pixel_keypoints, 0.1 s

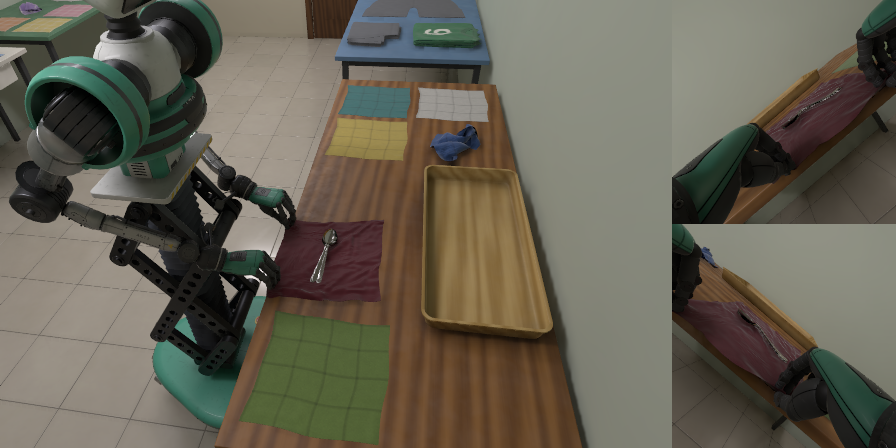R -172 143 1195, 48 65 59, 88 -38 -30, 2, tips 16 39 124, 21 55 124, 4 58 125, -13 53 121, -27 55 109. L -147 1 1352, 48 74 47, -82 19 55, 0, tips 12 -47 124, 23 -49 125, 3 -55 126, -13 -47 122, -28 -49 109. Base. Camera 1680, -3 -75 -66

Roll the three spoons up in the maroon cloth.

R408539499433581499437579501t500504499i500498499m500498500r500500500l500500500 L429453500448500500453498500t507469484i496517491m501514494r500500500l500500500
